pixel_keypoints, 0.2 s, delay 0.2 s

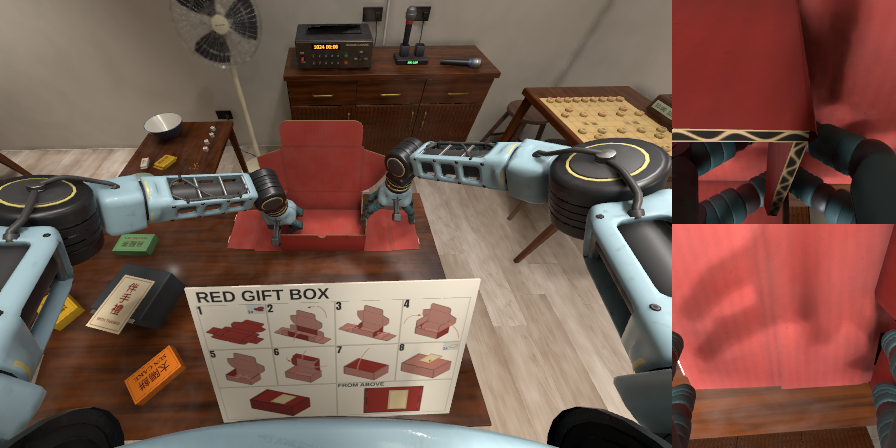R 147 -29 732, 0 49 87, -100 -6 4, 112, tips 19 -67 131, 19 65 131, -19 66 131, -19 -66 131. L -141 -2 738, 1 30 95, -100 0 1, 0, tips 18 0 127, 19 -12 127, -19 -5 121, -19 8 122. Base. Head 0 53. Camera 607, 0 -60 -80

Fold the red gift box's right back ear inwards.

R537440511554478513508478506t500500500i500500499m500501499r500500500 L442479513447500511454500511t501484490i500522489m500509496r500488494 B500500500 E500500
